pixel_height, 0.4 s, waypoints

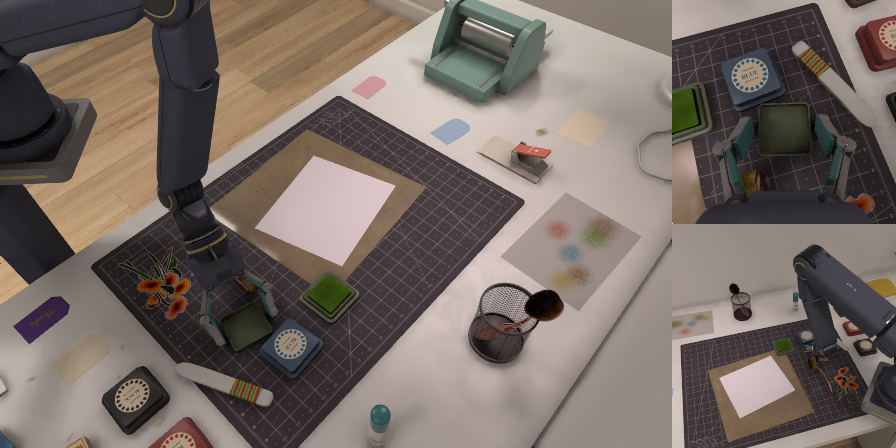R -163 708 365, 34 77 -54, -85 0 -53, 78. Camera 728, -3 78 62, 100 3 0

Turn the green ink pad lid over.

R245323019500500500476
